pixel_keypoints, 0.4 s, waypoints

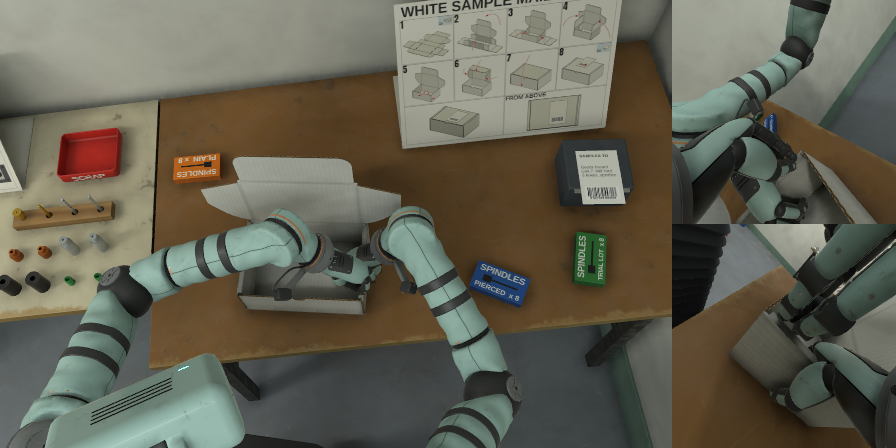R 56 98 1249, 16 43 89, -98 -5 20, 5, tips 13 32 103, 17 49 104, 4 50 104. L 37 112 1155, 16 43 89, -98 -4 20, 0, tips 12 -38 103, 19 -45 105, 3 -42 105. Base. Camera 1189, -9 -43 -90

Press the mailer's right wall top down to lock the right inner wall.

R520539502533577502524576501t503511496i500493498m500496498 L511561514515598513526599513t500498499i499502500m500500500 B500500500
